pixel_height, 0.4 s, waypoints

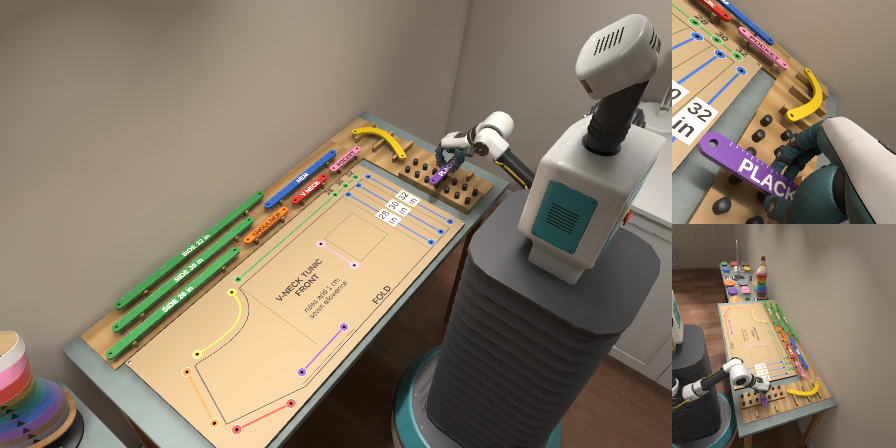R 338 1168 1274, -3 100 3, -77 -4 63, 19, tips 16 29 124, 24 63 126, 6 63 125, -10 43 56, -22 42 51. Base. Camera 1248, 0 75 66, 100 0 0

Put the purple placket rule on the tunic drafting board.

R447165081500500500486t502513497i499492498m500494498r500500500l500500500 B490583501
